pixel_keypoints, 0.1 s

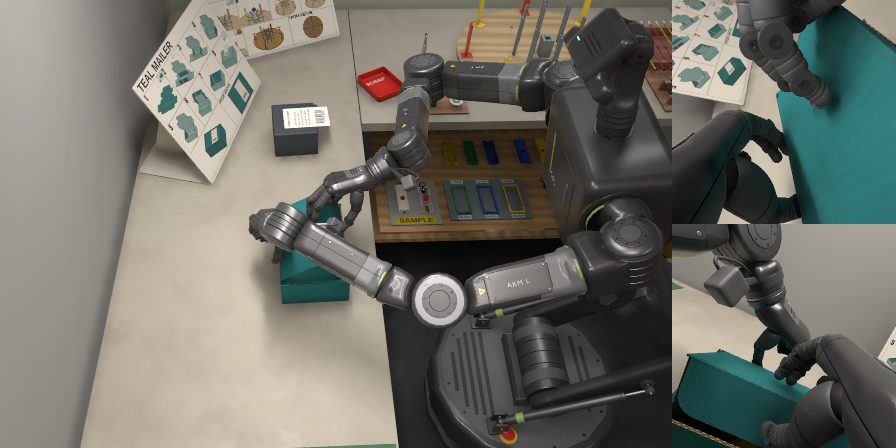R -15 -3 1388, -36 82 44, -91 -22 -34, 46, tips 15 15 124, 24 75 126, 7 77 125, -10 40 65, -21 39 59. L -133 50 1419, -17 64 75, 21 76 -61, 42, tips 14 -18 124, 23 -75 125, 6 -75 125, -10 -40 66, -21 -39 60. Base. Camera 1922, 2 -66 -75

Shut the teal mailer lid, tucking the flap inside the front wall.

R509424498499502496476493498t500506500i500500500m500498500r500500501l501500501 L443478500441553499435515501t502500500i501500501m500500500r500500500l500500499 B500500500
